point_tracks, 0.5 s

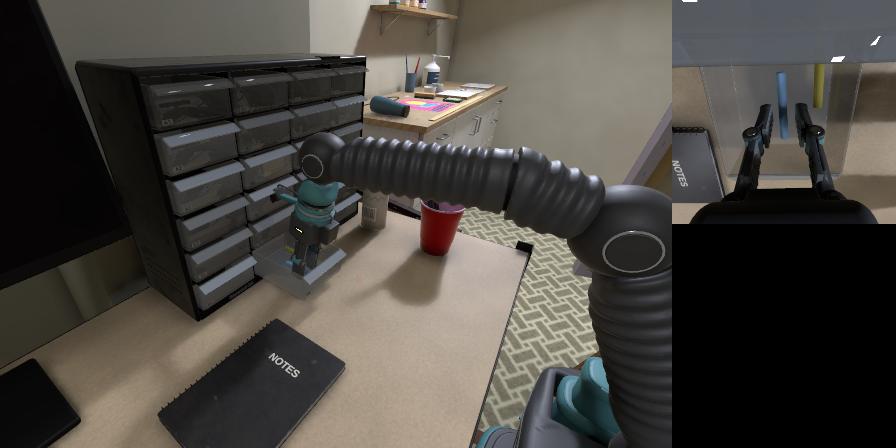R -62 83 644, -18 79 59, 58 -40 71, 26. Camera 432, 2 -87 -49
0: (312.5, 216.0, 0.573)
1: (296.1, 270.7, 0.627)
2: (311.1, 259.3, 0.660)

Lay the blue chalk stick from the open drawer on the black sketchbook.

0: (312.3, 216.3, 0.574)
1: (299.0, 268.6, 0.634)
2: (308.1, 261.6, 0.654)
